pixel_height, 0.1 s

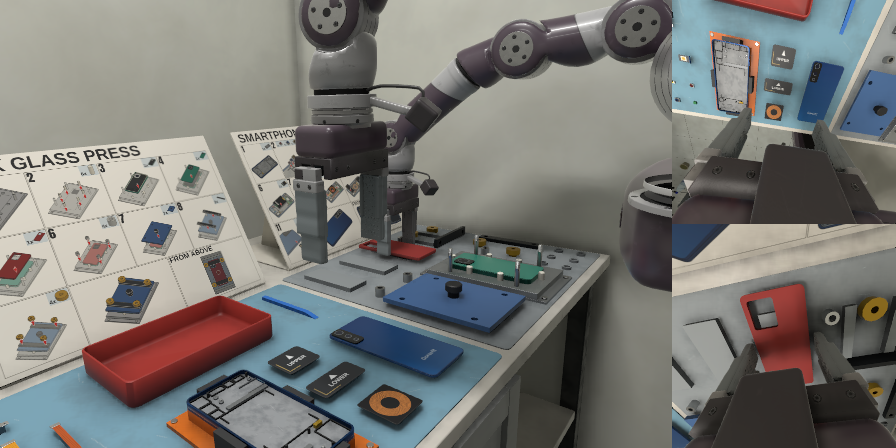R 117 301 972, -1 100 0, 66 0 75, 82. L 5 148 502, -1 100 1, 65 0 76, 88. Base. Camera 322, -1 25 97, 100 4 0

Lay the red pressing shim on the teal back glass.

R396242021500500500484 L344238174500500500500 B500500500
